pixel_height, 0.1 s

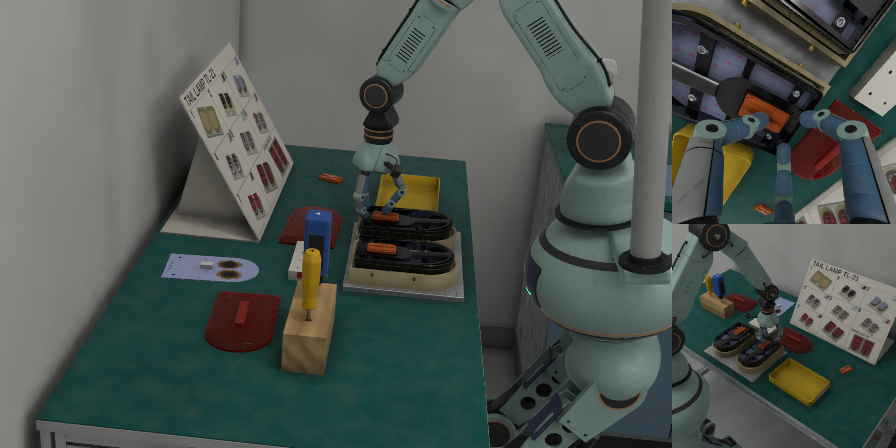R 127 790 1883, 1 100 0, -99 1 11, 42, tips 0 -28 145, 25 15 147, -25 15 146. Base. Camera 871, 3 40 91, 100 -6 0

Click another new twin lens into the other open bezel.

R371212068500500501501t500498502i500500500m500500500 B500500500
